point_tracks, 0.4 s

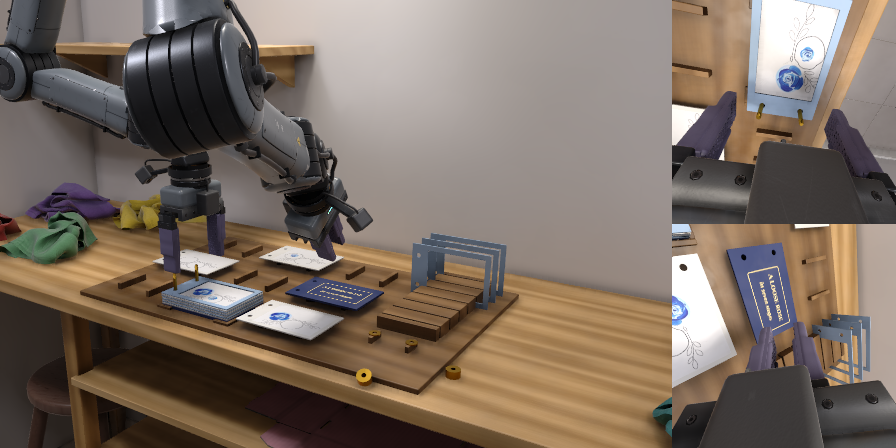R -9 32 1091, 20 56 81, 44 -79 43, 21. L -234 53 1164, 0 96 27, -54 23 -81, 94. Base. Camera 452, 0 -96 -27
0: (311.8, 198.8, 0.995)
1: (323.6, 254.5, 1.083)
2: (335.2, 233.4, 1.100)
10: (190.1, 184.3, 1.131)
11: (168.9, 264.5, 1.118)
12: (217.2, 246.3, 1.210)
base: (0.000, 0.000, 0.000)

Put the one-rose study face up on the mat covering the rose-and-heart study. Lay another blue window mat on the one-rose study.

0: (345.5, 224.9, 0.994)
1: (367.1, 259.4, 1.097)
2: (375.3, 235.0, 1.104)
10: (212.7, 187.6, 1.107)
11: (191.4, 269.7, 1.093)
12: (238.8, 250.7, 1.185)
